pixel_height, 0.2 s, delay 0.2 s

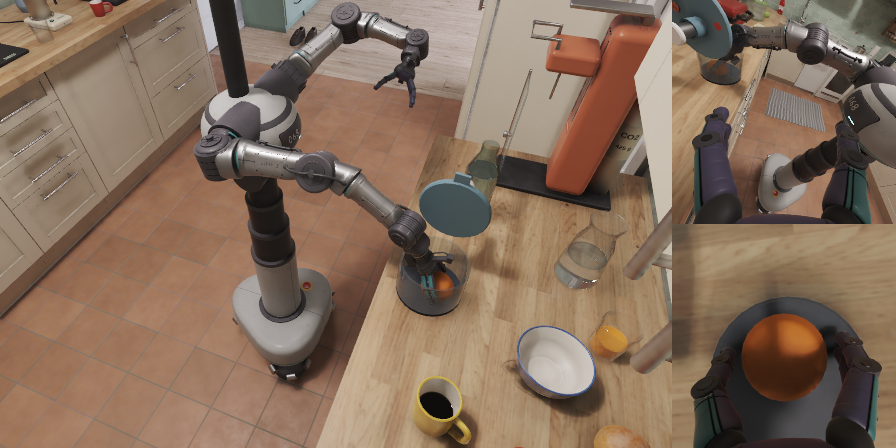R 227 811 566, 49 85 -21, -39 0 -92, 82, tips 0 -47 96, 8 46 96, -8 47 97. L 146 584 990, -40 35 -85, -91 -28 31, 83, tips 0 50 96, 8 -49 97, -8 -49 97. Camera 838, 0 73 68, 100 1 0

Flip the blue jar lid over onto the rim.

R438281035500500500494t500504500i500496500m500496500 L394094254
